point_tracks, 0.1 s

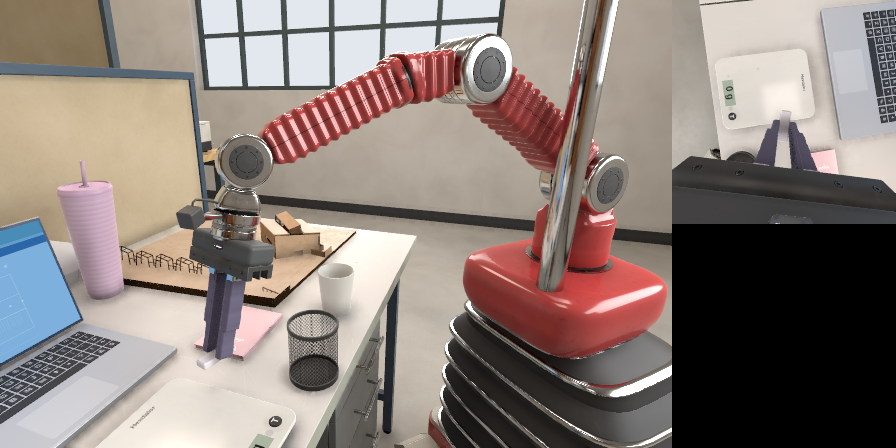R -174 180 597, -16 98 10, -80 -19 57, 19. Camera 1207, -1 -95 -32
0: (228.1, 266.1, 0.585)
1: (225.8, 349.5, 0.586)
2: (209.3, 340.1, 0.608)

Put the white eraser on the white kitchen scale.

0: (217.6, 279.6, 0.560)
1: (214.4, 365.1, 0.564)
2: (203.7, 360.8, 0.573)
